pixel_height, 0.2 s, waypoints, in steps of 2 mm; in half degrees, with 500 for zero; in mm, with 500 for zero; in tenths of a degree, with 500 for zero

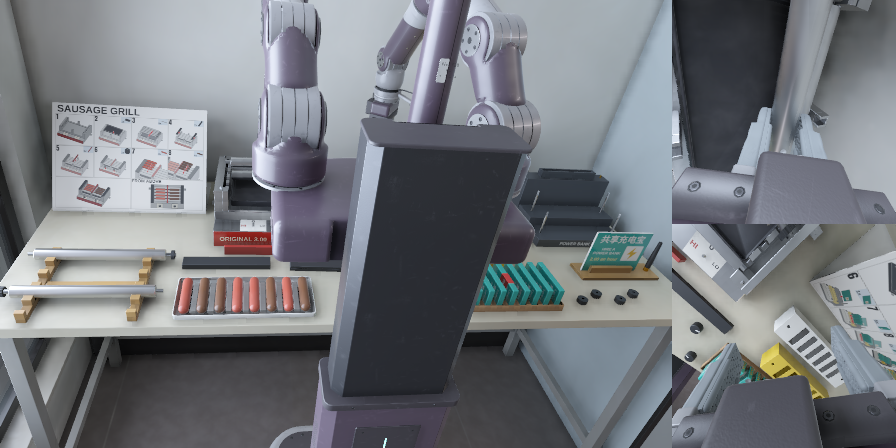R 170 511 1230, 0 100 1, 39 -1 92, 94. L -117 613 1264, -7 86 51, -11 -52 85, 27. Base. Camera 1610, 6 53 84, 99 -10 0

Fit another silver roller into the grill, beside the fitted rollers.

R378143550 L272166491501500499473 B500500500
